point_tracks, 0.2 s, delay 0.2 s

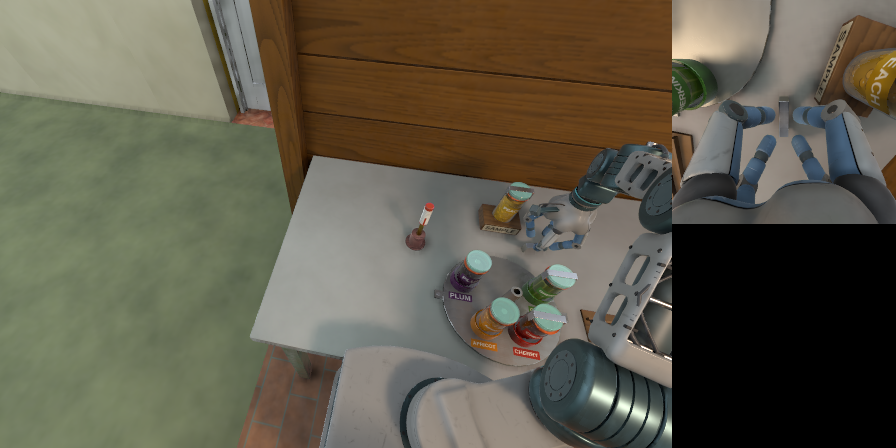R 563 41 824, 0 57 82, 67 -61 42, 39, tips 0 -29 158, 29 0 157, 0 29 157, -29 0 157. Base. Camera 758, 0 -57 -82
0: (570.3, 211.2, 0.725)
1: (538.2, 244.9, 0.811)
2: (546.4, 231.2, 0.836)
3: (0.000, -0.029, 0.158)
4: (0.029, 0.000, 0.157)
5: (0.000, 0.029, 0.157)
6: (-0.029, 0.000, 0.157)
base: (0.000, 0.000, 0.000)

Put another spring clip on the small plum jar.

0: (570.0, 211.9, 0.727)
1: (538.0, 245.2, 0.814)
2: (545.9, 231.9, 0.838)
3: (0.000, -0.027, 0.158)
4: (0.028, 0.000, 0.157)
5: (0.000, 0.027, 0.157)
6: (-0.027, 0.000, 0.157)
